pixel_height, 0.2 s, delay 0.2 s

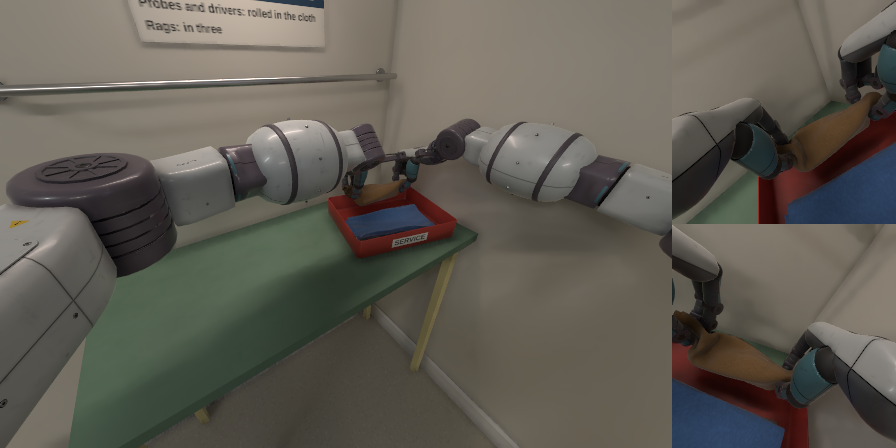R 217 349 782, -16 97 19, -31 -23 92, 3, tips 21 42 152, 24 76 154, 9 56 78. L 54 346 723, 2 97 26, 26 24 -94, 3, tips 22 -46 153, 29 -70 154, 5 -70 154. Base. Head -17 33. Camera 436, 0 54 84, 100 0 0

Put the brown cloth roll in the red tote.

R398189070506500503497t502509498i501490497m500500500 L352196073505499502497t500489497i500507498m500503499 B500500500
